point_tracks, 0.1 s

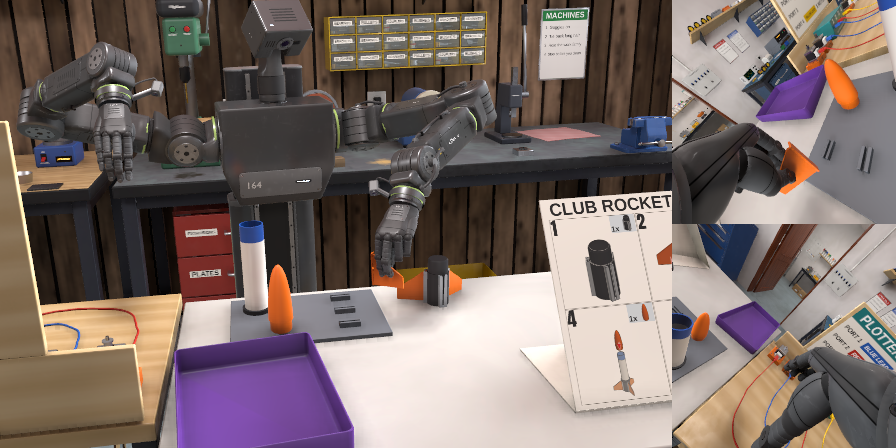R -371 -97 1212, 3 96 29, 22 28 -93, 81, tips 13 -10 103, 18 89 104, 3 90 105, -11 90 102, -24 88 86. L 91 81 1204, -2 98 21, 41 -18 89, 0, tips 12 -35 104, 20 -44 105, 5 -45 105, -8 -35 48, -18 -35 43. Base. Camera 533, -3 -96 -29
0: (117.8, 100.2, 1.177)
1: (128.1, 162.7, 1.259)
2: (124.4, 174.2, 1.165)
3: (0.013, -0.010, 0.103)
4: (0.018, 0.089, 0.104)
5: (0.003, 0.090, 0.105)
6: (-0.011, 0.090, 0.102)
7: (-0.024, 0.088, 0.086)
10: (388.8, 202.2, 1.179)
11: (388.6, 267.7, 1.213)
12: (384.8, 270.5, 1.195)
13: (0.012, -0.035, 0.104)
14: (0.020, -0.044, 0.105)
15: (0.005, -0.045, 0.105)
16: (-0.008, -0.035, 0.048)
17: (-0.018, -0.035, 0.043)
base: (0.000, 0.000, 0.000)

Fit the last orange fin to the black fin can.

0: (117.9, 100.2, 1.177)
1: (128.1, 162.7, 1.259)
2: (124.5, 174.2, 1.165)
5: (0.003, 0.089, 0.105)
10: (406.1, 195.4, 1.184)
11: (404.4, 261.0, 1.217)
12: (398.6, 263.1, 1.201)
13: (0.019, -0.070, 0.080)
14: (0.014, -0.023, 0.093)
15: (0.003, -0.026, 0.093)
16: (-0.008, -0.035, 0.047)
